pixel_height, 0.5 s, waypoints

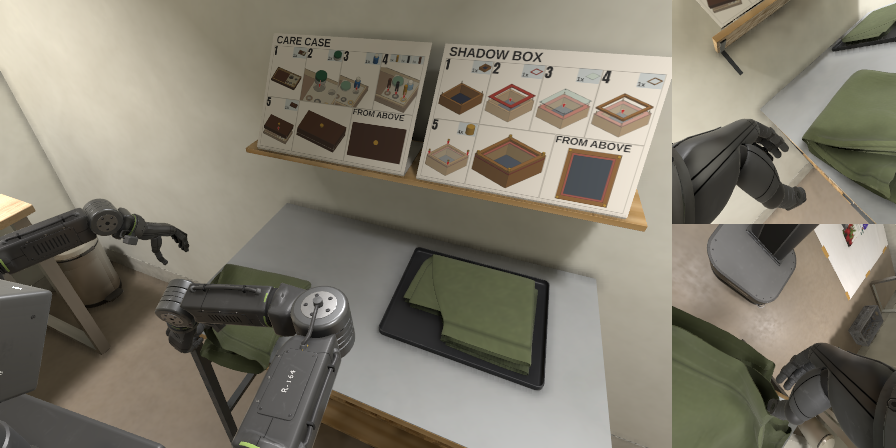R -337 725 554, 12 68 72, -57 64 -51, 21, tips 13 23 104, 18 56 105, 3 56 105, -11 57 102, -23 58 92. L -447 651 750, 14 99 -5, -62 5 -79, 48, tips 12 -9 104, 18 -69 105, 3 -70 105, -10 -70 102, -23 -72 92. Base. Camera 782, -2 60 80, 100 3 0

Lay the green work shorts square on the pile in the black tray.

R192336084500500500502t500500500i500501500m500501500r500501500l500500500 L174253131500500500501t500500500i500501500m500500500r500500500l500500500 B500500500
